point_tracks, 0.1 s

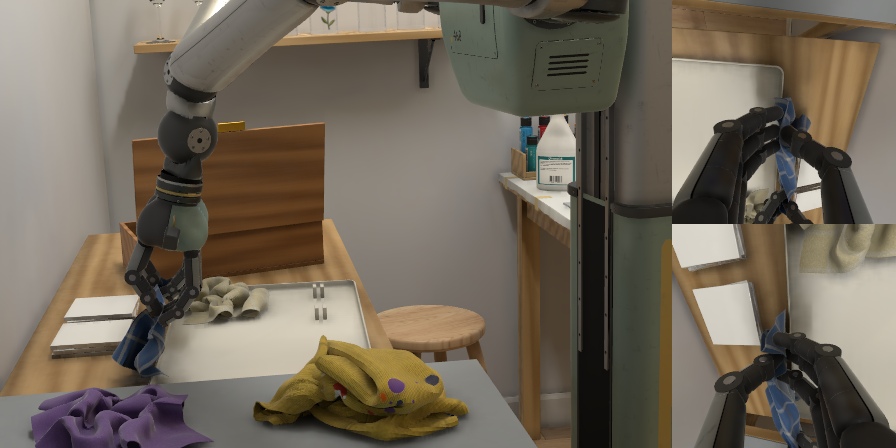R -251 94 1572, -17 96 20, 98 16 9, 0, tips 0 -9 144, 23 -3 144, 0 8 149, -23 -7 143. L -233 110 1411, -19 96 20, -98 -17 -8, 0, tips 0 5 142, 23 -10 147, 0 -11 146, -23 -10 147. Base. Camera 511, -5 -98 -22
0: (176.4, 207.7, 1.548)
1: (157.9, 285.4, 1.571)
2: (171.4, 287.5, 1.573)
3: (0.000, -0.009, 0.144)
4: (0.023, -0.003, 0.144)
5: (0.000, 0.008, 0.149)
6: (-0.023, -0.007, 0.143)
10: (172.8, 219.1, 1.387)
11: (151.1, 305.3, 1.410)
12: (166.2, 307.8, 1.412)
13: (0.000, 0.005, 0.142)
14: (0.023, -0.010, 0.147)
15: (0.000, -0.011, 0.146)
16: (-0.023, -0.010, 0.147)
base: (0.000, 0.000, 0.000)

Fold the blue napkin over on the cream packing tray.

0: (190.8, 212.9, 1.552)
1: (168.8, 289.6, 1.574)
2: (182.2, 292.2, 1.576)
3: (0.000, 0.005, 0.137)
4: (0.023, -0.004, 0.143)
5: (0.000, -0.008, 0.142)
10: (190.8, 224.3, 1.389)
11: (165.3, 309.2, 1.412)
12: (180.6, 312.3, 1.414)
13: (0.000, -0.001, 0.139)
15: (0.000, -0.002, 0.142)
